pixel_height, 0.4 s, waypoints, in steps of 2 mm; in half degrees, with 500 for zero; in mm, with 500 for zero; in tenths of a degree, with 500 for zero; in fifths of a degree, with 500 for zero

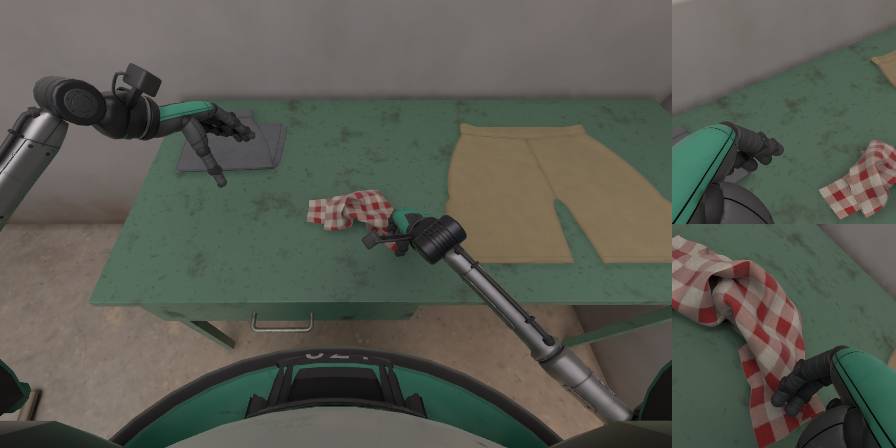R 140 591 331, 0 100 0, -4 0 100, 35, tips 15 22 124, 24 72 125, 6 72 125, -10 40 66, -21 39 59. L -180 371 384, 49 87 -12, -23 0 -97, 96, tips 15 12 123, 21 -106 124, 4 -106 125, -13 -107 122, -28 -104 102. Base. Head 0 56. Camera 1425, 0 84 54, 100 0 0

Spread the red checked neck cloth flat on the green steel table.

R395243413500500500499t500499500i500499500m500500500r499500500l500500500 L234155527 B500500500 E499499
